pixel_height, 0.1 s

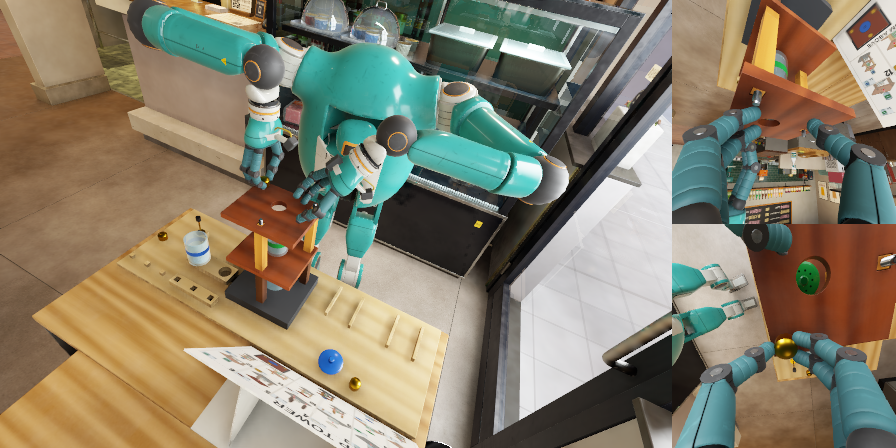R -99 417 592, 0 100 0, -53 0 -85, 18, tips 0 -18 145, 12 17 146, -12 17 147. L -5 417 507, -65 76 -4, 6 0 -100, 51, tips 0 34 145, 12 -33 147, -12 -33 147. Base. Camera 751, 10 67 74, 99 -15 0

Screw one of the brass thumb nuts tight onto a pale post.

R263177334500554499485t500505498i500496499m500496499 L302206331500500500501t500500500i500497501m500500500 B500500500
